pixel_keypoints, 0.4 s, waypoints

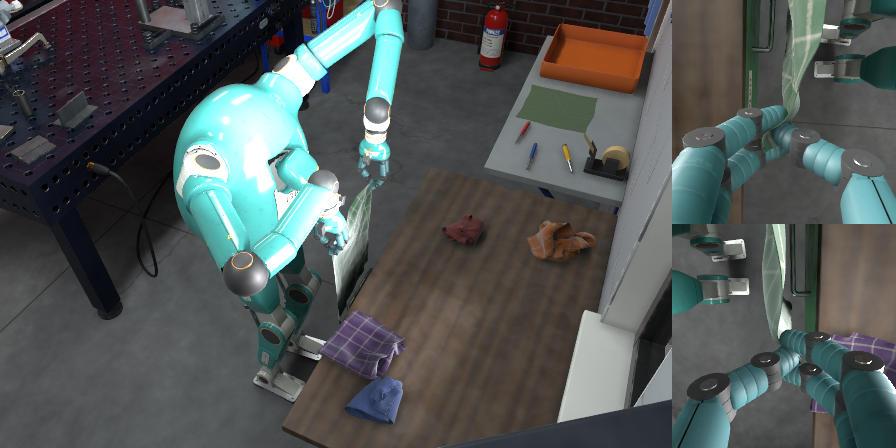R -10 64 1531, 9 66 74, 90 26 -34, 0, tips 0 2 141, 12 5 146, -12 0 144. L 107 -121 1711, -2 80 60, -91 -27 32, 0, tips 0 0 141, 12 -5 146, -12 -1 144. Base. Camera 2078, -4 -71 -70

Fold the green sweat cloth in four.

R496512521496553520503556520t500513492i500482491m500490494 L541405518535456517541459518t500486492i500517491m500511494 B500500500
